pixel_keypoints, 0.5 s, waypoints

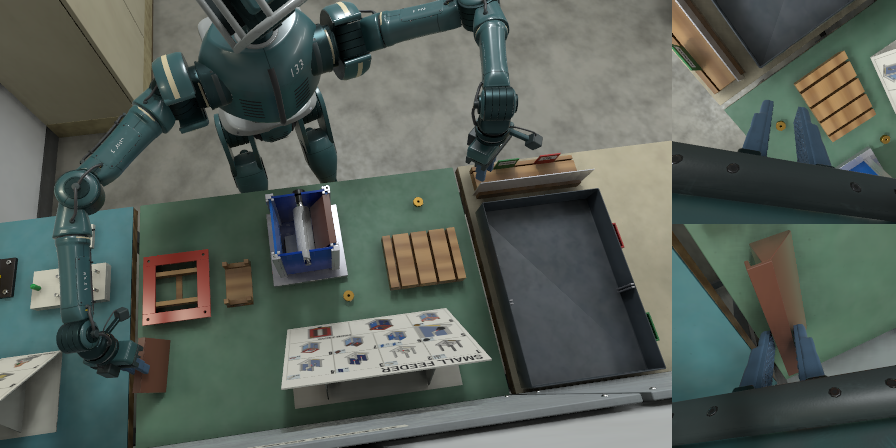R -470 345 1087, 25 56 79, 97 -12 -22, 22. L 341 -122 1046, 16 52 84, -64 71 -31, 24. Base. Camera 1209, 0 -36 -93

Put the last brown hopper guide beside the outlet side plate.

R270668454301698456308696460 B500500500
